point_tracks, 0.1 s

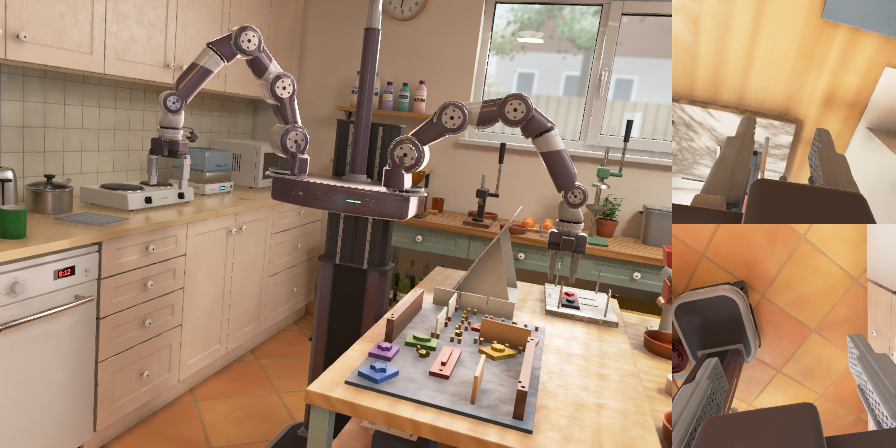R -478 -118 1649, -10 98 18, -93 -16 34, 94. L 612 142 1576, -9 98 18, -94 -14 30, 43. Base. Camera 486, 10 -98 -18
0: (168.7, 139.0, 1.628)
1: (183.3, 184.2, 1.630)
2: (150.1, 178.8, 1.669)
10: (567.4, 232.3, 1.555)
11: (548.2, 273.6, 1.586)
12: (572.7, 277.4, 1.567)
base: (0.000, 0.000, 0.000)

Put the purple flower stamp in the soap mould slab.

0: (168.5, 139.0, 1.628)
1: (183.2, 184.2, 1.630)
2: (150.1, 178.9, 1.669)
10: (557.8, 234.1, 1.506)
11: (537.9, 276.6, 1.537)
12: (563.1, 280.8, 1.517)
